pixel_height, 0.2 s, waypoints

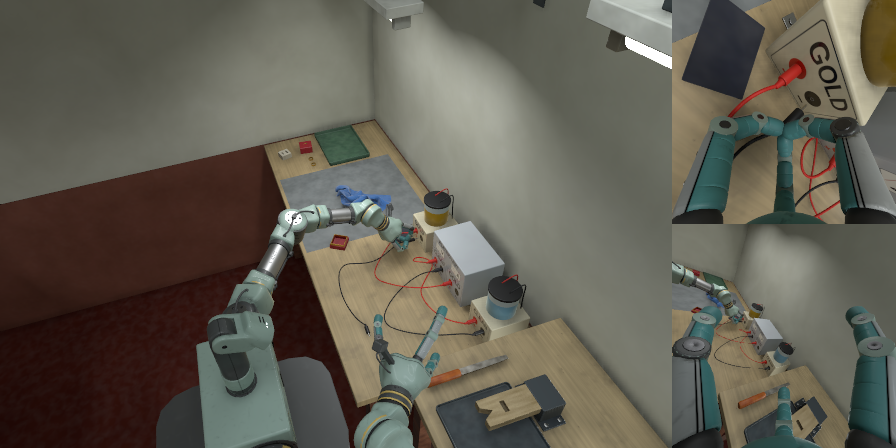R 101 800 558, 36 7 93, 93 1 -36, 142, tips 0 -82 147, 71 41 147, -71 41 147. L 168 1238 1259, 60 78 18, 75 -62 22, 1, tips 0 7 130, 9 -4 133, -9 -4 132. Base. Camera 1285, -5 67 74, 100 8 0

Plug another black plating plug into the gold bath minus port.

R417330484 L409240044499501501499t500498498i490504493m510504493 B500500500
